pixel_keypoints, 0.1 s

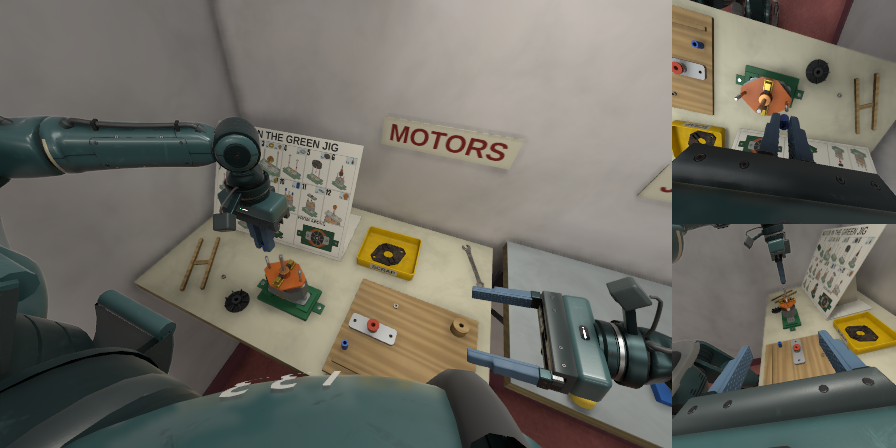R 204 140 367, -87 -5 50, 41 -63 66, 92. L -142 38 513, 0 73 69, -92 -28 29, 13. Base. Head 24 44. Camera 555, 0 -72 -69

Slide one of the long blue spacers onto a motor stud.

R755681500 L414467527424533520431538527 B500500500 E500500
